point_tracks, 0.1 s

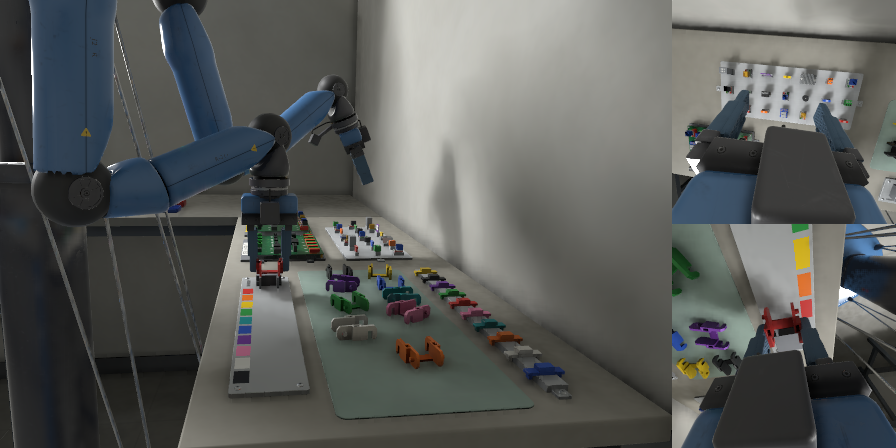R -118 70 900, -2 99 17, -99 0 -14, 46. L 73 -129 1308, 36 87 33, 7 33 -94, 94. Base. Camera 278, 2 -98 -17
0: (268.5, 195.1, 0.880)
1: (287.1, 262.2, 0.905)
2: (249.8, 262.8, 0.896)
10: (346.8, 129.3, 1.268)
11: (366.0, 178.3, 1.255)
12: (360.8, 167.7, 1.362)
base: (0.000, 0.000, 0.000)

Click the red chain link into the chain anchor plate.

0: (268.5, 196.6, 0.881)
1: (284.3, 263.7, 0.906)
2: (252.7, 264.2, 0.898)
10: (346.8, 129.3, 1.268)
11: (366.0, 178.3, 1.254)
12: (360.8, 167.7, 1.362)
